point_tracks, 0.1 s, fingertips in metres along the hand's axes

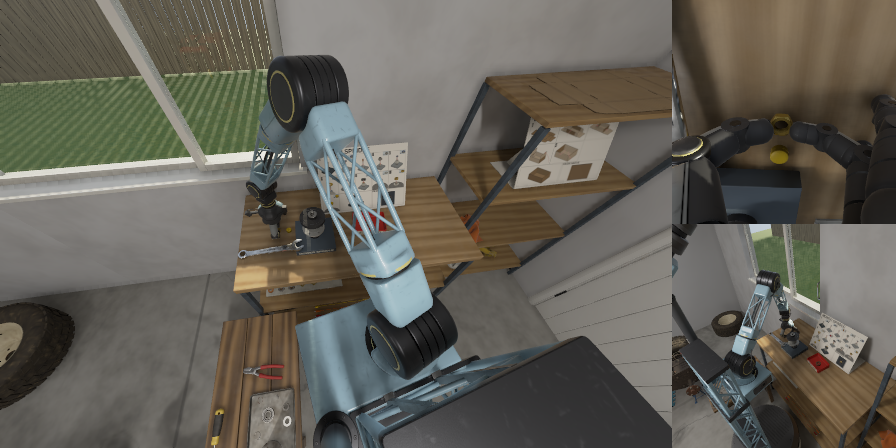R -267 25 1029, 0 60 80, -14 -79 59, 16, tips 0 -23 158, 30 102 174, 0 16 161, -30 100 174. Camera 854, 0 -60 -80
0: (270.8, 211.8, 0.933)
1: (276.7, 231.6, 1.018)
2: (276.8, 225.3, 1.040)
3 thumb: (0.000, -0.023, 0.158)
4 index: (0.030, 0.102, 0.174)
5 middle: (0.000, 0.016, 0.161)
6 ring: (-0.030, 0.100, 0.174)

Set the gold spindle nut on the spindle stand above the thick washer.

0: (270.5, 210.8, 0.928)
1: (276.5, 229.6, 1.018)
2: (276.5, 225.8, 1.031)
3 thumb: (0.000, -0.016, 0.155)
4 index: (0.030, 0.100, 0.175)
5 middle: (0.000, 0.005, 0.155)
6 ring: (-0.030, 0.098, 0.176)
